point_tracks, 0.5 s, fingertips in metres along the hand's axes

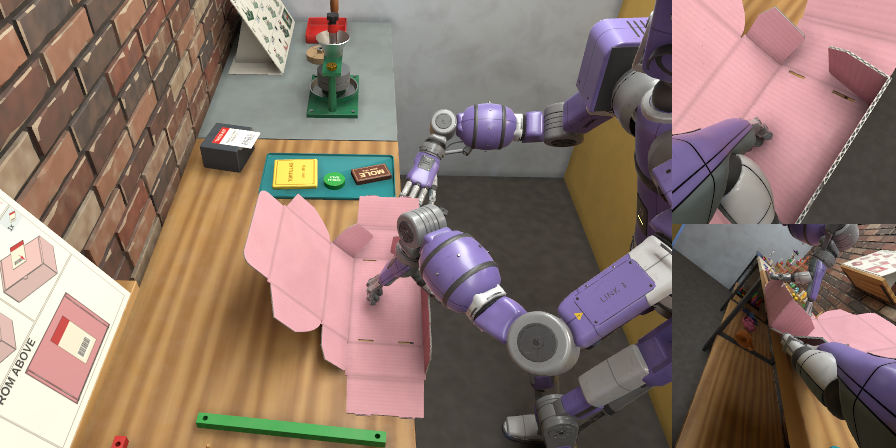R 204 -41 1460, -23 83 51, -37 41 -83, 27, tips 56 104 74, 27 140 101, 5 152 104, -17 144 99. L 163 156 1190, 43 78 45, 79 -8 -61, 96, tips 14 13 122, 21 -130 107, 4 -131 108, -13 -131 104. Base. Camera 1752, -1 -73 -69
0: (428.9, 165.9, 1.399)
1: (416.6, 203.5, 1.480)
2: (411.9, 210.6, 1.440)
3 thumb: (0.056, 0.104, 0.074)
4 index: (0.027, 0.140, 0.101)
5 middle: (0.005, 0.152, 0.104)
6 ring: (-0.017, 0.144, 0.099)
10: (390.7, 254.1, 1.136)
11: (437.7, 297.4, 1.154)
12: (389.3, 297.6, 1.225)
13 thumb: (0.014, 0.013, 0.122)
14 index: (0.021, -0.130, 0.107)
15 middle: (0.004, -0.131, 0.108)
16 ring: (-0.013, -0.131, 0.104)
base: (0.000, 0.000, 0.000)

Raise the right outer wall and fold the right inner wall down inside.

0: (429.3, 151.2, 1.316)
1: (423.9, 192.2, 1.398)
2: (417.6, 200.4, 1.360)
3 thumb: (0.056, 0.104, 0.075)
4 index: (0.027, 0.144, 0.096)
5 middle: (0.004, 0.154, 0.102)
6 ring: (-0.018, 0.144, 0.097)
10: (390.2, 258.2, 1.143)
11: (439.1, 300.0, 1.156)
12: (392.0, 301.9, 1.230)
13 thumb: (0.013, 0.011, 0.122)
15 middle: (0.004, -0.129, 0.111)
